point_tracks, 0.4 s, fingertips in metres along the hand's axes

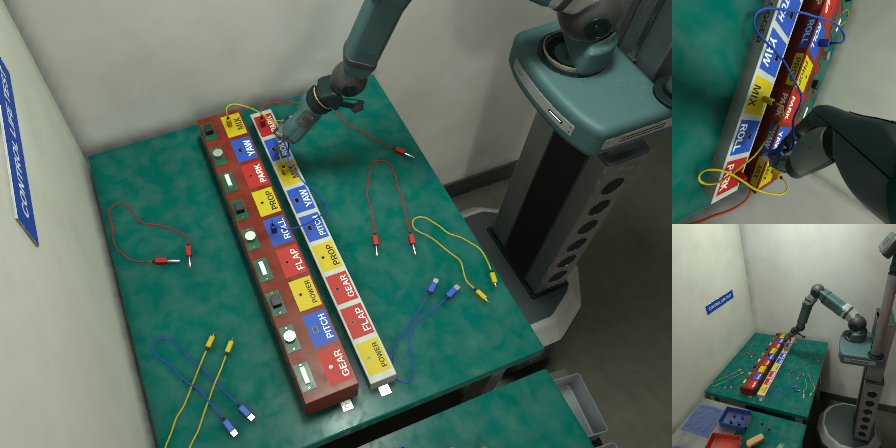R -127 -227 1469, -52 -13 84, -51 84 -18, 0, tips 16 36 124, 16 58 126, 7 45 63. Base. Camera 1226, 0 -55 -83
0: (305.2, 126.1, 1.368)
1: (282.8, 122.3, 1.471)
2: (278.2, 129.4, 1.468)
3 thumb: (0.016, 0.036, 0.124)
4 index: (0.016, 0.058, 0.126)
5 middle: (0.007, 0.045, 0.063)
base: (0.000, 0.000, 0.000)

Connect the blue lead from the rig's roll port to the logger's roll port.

0: (293.0, 118.8, 1.364)
1: (278.7, 122.2, 1.477)
2: (272.7, 127.7, 1.472)
3 thumb: (0.016, 0.049, 0.120)
4 index: (0.018, 0.044, 0.121)
